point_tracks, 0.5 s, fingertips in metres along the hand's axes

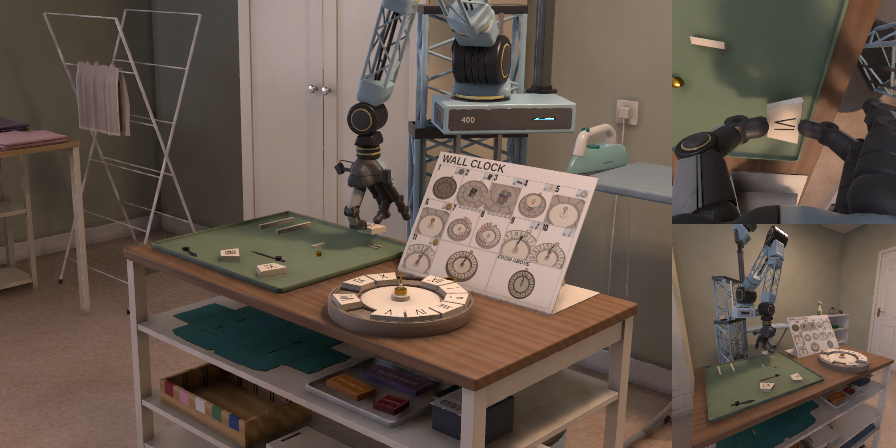R 86 4 2481, 3 96 28, 64 -24 73, 35, tips 0 -31 158, 30 108 169, 0 28 160, -30 113 166. Base. Camera 708, 0 -97 -26
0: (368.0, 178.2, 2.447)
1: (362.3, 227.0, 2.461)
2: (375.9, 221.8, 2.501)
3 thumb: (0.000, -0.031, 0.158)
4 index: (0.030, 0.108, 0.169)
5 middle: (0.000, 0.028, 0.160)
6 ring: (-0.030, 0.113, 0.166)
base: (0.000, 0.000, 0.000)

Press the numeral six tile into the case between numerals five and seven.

0: (367.8, 184.8, 2.318)
1: (368.3, 235.9, 2.335)
2: (367.6, 230.6, 2.374)
3 thumb: (0.000, -0.029, 0.157)
4 index: (0.030, 0.105, 0.171)
5 middle: (0.000, 0.023, 0.159)
6 ring: (-0.030, 0.106, 0.170)
